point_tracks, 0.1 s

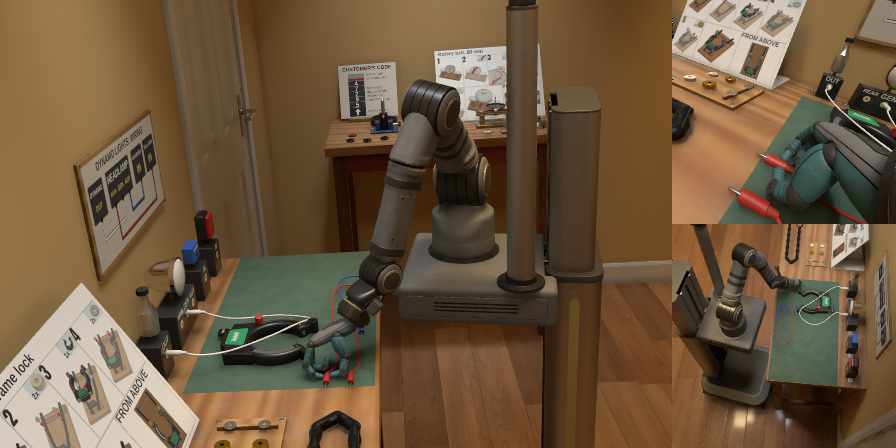R -18 281 1359, 4 99 -16, -99 5 9, 3, tips 15 27 91, 15 48 92, 6 36 62. Base. Camera 738, -8 -93 -35
0: (322.7, 312.5, 1.378)
1: (331.4, 379.9, 1.357)
2: (318.6, 380.3, 1.360)
3: (0.015, 0.027, 0.091)
4: (0.015, 0.048, 0.092)
5: (0.006, 0.036, 0.062)
base: (0.000, 0.000, 0.000)

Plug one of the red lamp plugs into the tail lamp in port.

0: (322.8, 312.7, 1.378)
1: (330.7, 380.1, 1.358)
2: (319.5, 380.4, 1.360)
3: (0.015, 0.031, 0.088)
4: (0.016, 0.044, 0.089)
5: (0.006, 0.036, 0.059)
